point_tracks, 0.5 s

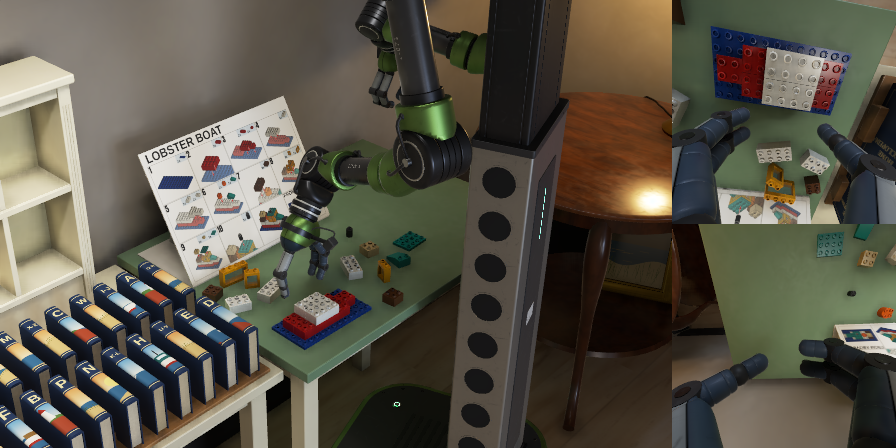R 132 -281 2359, 0 86 52, -64 39 -66, 30, tips 0 -24 130, 12 23 131, -12 23 131. L -71 114 2040, -1 86 52, -65 39 -66, 74, tips 0 46 146, 12 -45 146, -12 -45 146. Base. Camera 1967, 1 -86 -51
0: (393.8, 53.3, 2.297)
1: (398.4, 98.7, 2.376)
2: (385.5, 105.4, 2.343)
3: (0.000, -0.024, 0.130)
4: (0.012, 0.023, 0.131)
5: (-0.012, 0.023, 0.131)
10: (299.1, 228.6, 1.978)
11: (283.9, 289.8, 2.009)
12: (315.2, 269.8, 2.071)
13: (0.000, 0.046, 0.146)
14: (0.012, -0.045, 0.146)
15: (-0.012, -0.045, 0.146)
base: (0.000, 0.000, 0.000)

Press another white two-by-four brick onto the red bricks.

0: (393.4, 53.4, 2.299)
1: (398.2, 98.7, 2.377)
2: (385.1, 105.5, 2.344)
3: (0.000, -0.024, 0.129)
5: (-0.012, 0.023, 0.130)
10: (269.7, 220.2, 2.044)
11: (259.1, 280.9, 2.071)
12: (283.3, 259.2, 2.141)
14: (0.012, -0.044, 0.146)
